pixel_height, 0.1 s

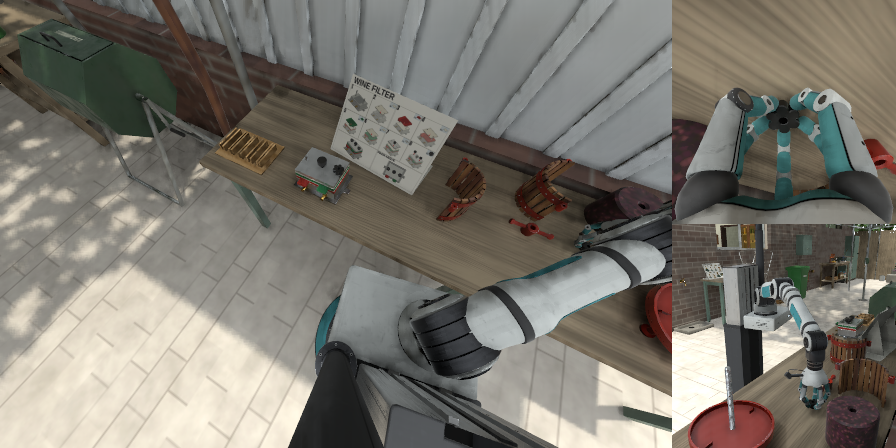R 885 745 271, 0 100 0, -67 0 74, 34, tips 0 -24 146, 24 -8 147, 15 21 146, -15 21 146, -25 -8 146. Base. Camera 779, 0 90 43, 100 0 0

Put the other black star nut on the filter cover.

R596242064500500500485t500511495i482507490m489485491r511485491l519507491 B500500500
